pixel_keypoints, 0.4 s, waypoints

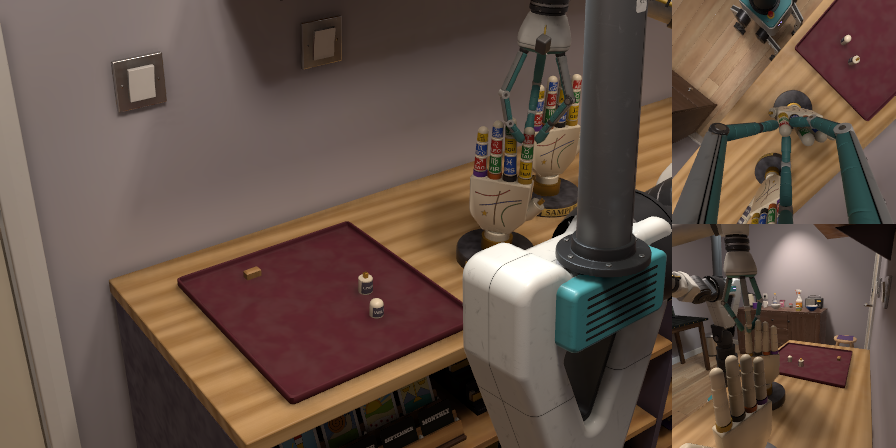R 322 -148 1520, -5 91 42, -72 -32 61, 19, tips 0 -16 198, 17 6 199, -10 10 197. Base. Camera 873, -1 -87 -49

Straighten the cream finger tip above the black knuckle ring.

R697221487699333489676323491t500497501i500503500m495500502 B500500500
